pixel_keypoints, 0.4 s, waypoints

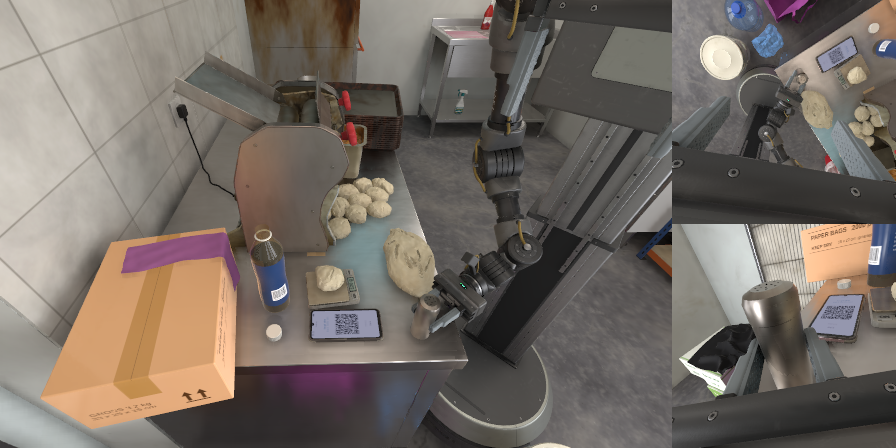R 193 200 668, -85 43 -31, -52 -57 63, 44. L 222 -96 281, -1 75 66, -73 -46 51, 110. Camera 650, 1 -75 -66

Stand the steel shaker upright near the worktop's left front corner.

R627595500604662485573612514 L839106500
